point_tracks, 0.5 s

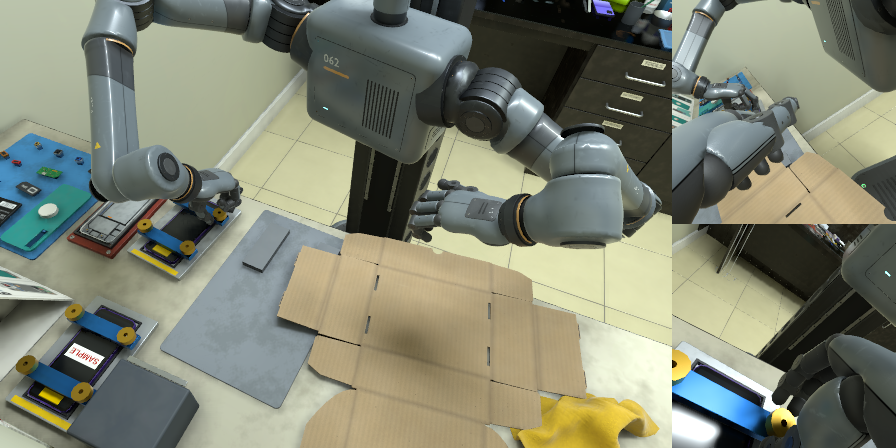R -236 -26 842, -3 63 78, 59 -61 52, 29, tips 17 24 124, 26 69 124, 6 70 125, -13 40 66. L 183 15 666, -3 44 90, 87 45 -19, 0, tips 67 -95 79, 27 -81 105, 6 -85 111, -16 -79 106. Camera 1516, 5 -64 -77
0: (204.3, 165.4, 0.749)
1: (207.5, 217.2, 0.829)
2: (225.7, 202.5, 0.855)
3: (0.017, 0.024, 0.124)
4: (0.026, 0.069, 0.124)
5: (0.006, 0.070, 0.125)
6: (-0.013, 0.040, 0.066)
10: (476.3, 194.2, 0.558)
11: (457.1, 235.5, 0.664)
12: (445.4, 229.7, 0.668)
13: (0.067, -0.095, 0.079)
14: (0.027, -0.081, 0.105)
15: (0.006, -0.085, 0.111)
16: (-0.016, -0.079, 0.106)

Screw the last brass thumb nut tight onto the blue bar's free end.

0: (204.9, 166.4, 0.747)
1: (220.2, 219.3, 0.827)
2: (212.9, 202.3, 0.854)
4: (0.025, 0.069, 0.124)
5: (0.006, 0.069, 0.125)
6: (-0.013, 0.040, 0.067)
10: (476.5, 194.2, 0.559)
11: (457.2, 235.5, 0.664)
12: (445.5, 229.7, 0.668)
14: (0.028, -0.081, 0.105)
16: (-0.016, -0.079, 0.105)
